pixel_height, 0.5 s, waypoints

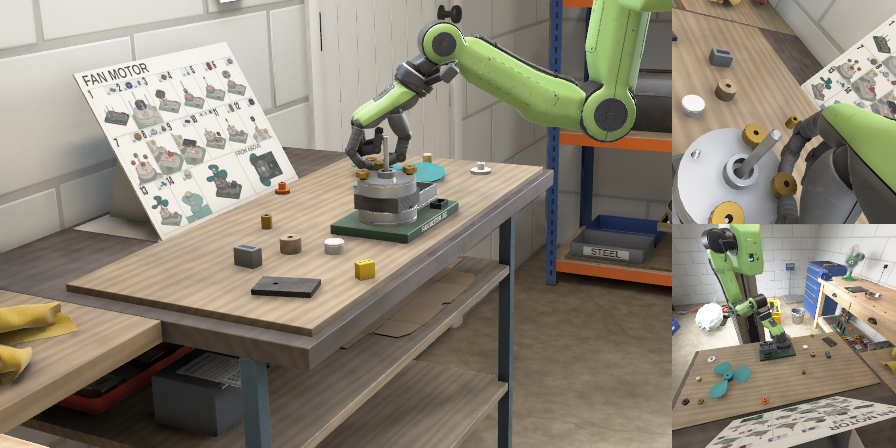R 53 391 1590, 0 100 0, -100 0 -10, 6, tips 12 32 108, 23 62 109, 6 44 70, -10 42 62. Base. Camera 491, -1 29 96, 100 4 0

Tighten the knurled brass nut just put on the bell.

R377169100500500500504t507497500i494504500m500500499r500500499 B500500500
